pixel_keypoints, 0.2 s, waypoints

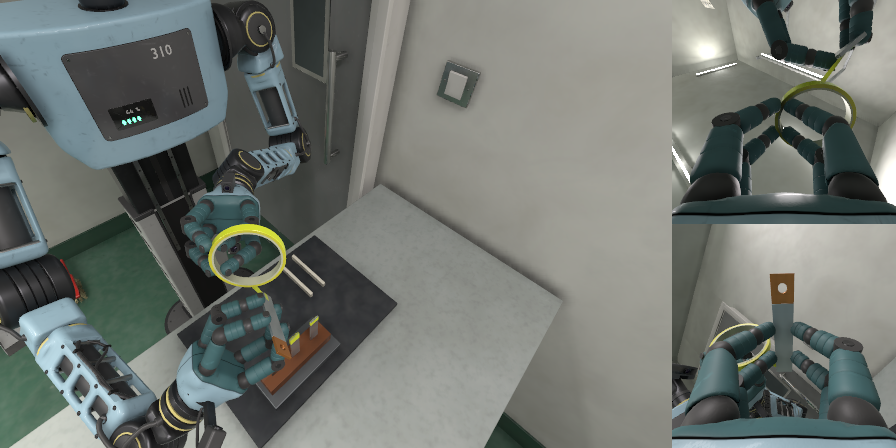R -83 115 398, 69 -72 -4, 62 55 56, 14, tips 19 -15 130, 19 14 129, -19 15 130, -19 -15 130. L -137 36 381, 14 55 -82, 98 0 17, 0, tips 18 6 130, 19 -10 130, -19 -12 132, -19 5 130. Base. Camera 730, 6 -66 -75

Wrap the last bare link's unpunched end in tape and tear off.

R369737498437640522447650504t500518492i500471483m500470483r500529483 L385497541370580552358584565t502481490i498533475m498531481r498471479
